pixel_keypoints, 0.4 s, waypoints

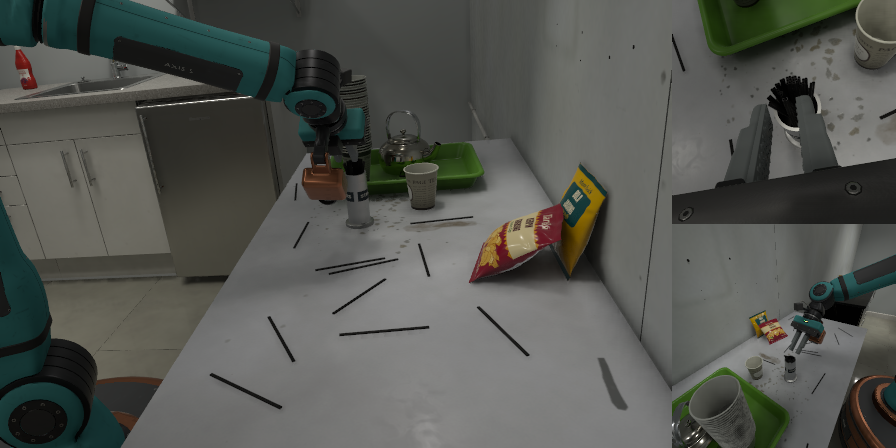R 19 -131 1046, 25 37 90, 96 -1 -26, 20. Camera 431, -11 -92 -38

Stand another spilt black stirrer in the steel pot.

R486306510489377499513375498
